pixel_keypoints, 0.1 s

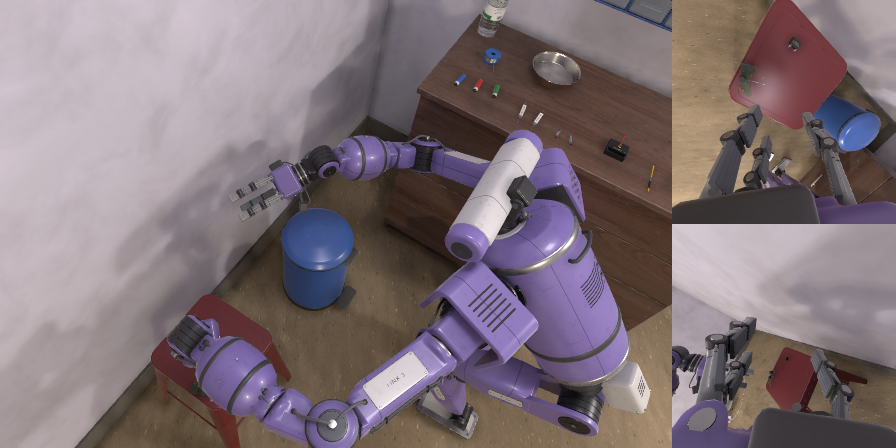R -248 -46 1343, -87 49 0, -1 -2 100, 88. L -305 312 1245, -4 34 94, -24 -92 32, 56. Camera 1853, 8 -53 -84

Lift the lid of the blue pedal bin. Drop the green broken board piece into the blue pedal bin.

R458459535415480531420488529 L365689513373678512374725508
